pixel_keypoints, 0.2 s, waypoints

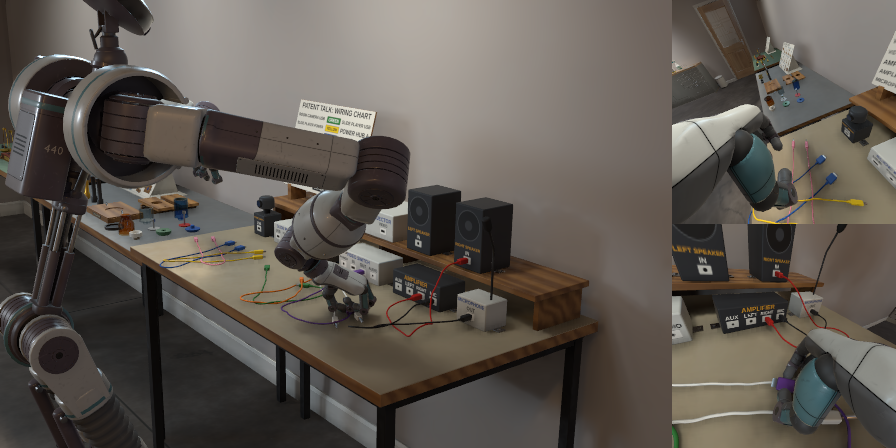R 39 226 2130, 8 80 59, 98 5 -21, 8, tips 24 37 134, 26 75 136, 9 54 93. L -382 -127 2550, 20 90 39, 59 21 -78, 20, tips 24 -30 134, 25 -87 135, 8 -54 93. Base. Camera 1571, 0 -97 -26

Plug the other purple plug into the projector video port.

R511577500510630499518631500t500504498i501495498m500500495 L365382500379439499371435502t500500500i500500500m500500500 B500500500
